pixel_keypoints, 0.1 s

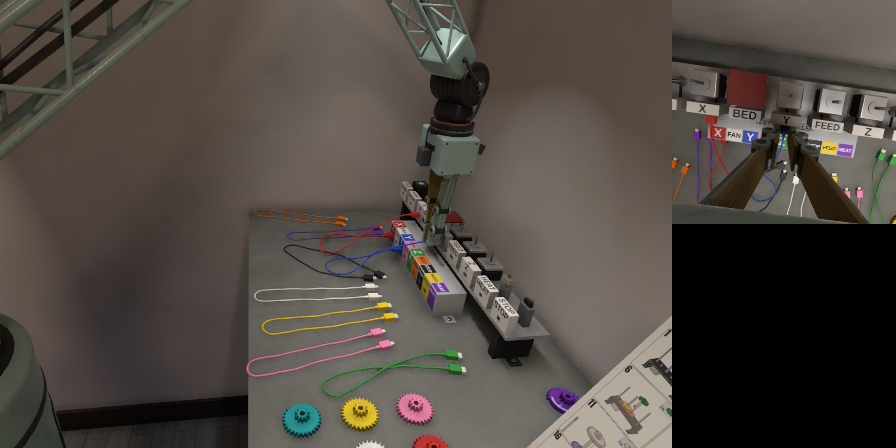R 223 22 1018, -5 89 46, 17 46 -87, 15. Base. Camera 573, 8 -89 -45

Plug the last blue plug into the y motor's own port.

R603441500593509493597516506 B500500500
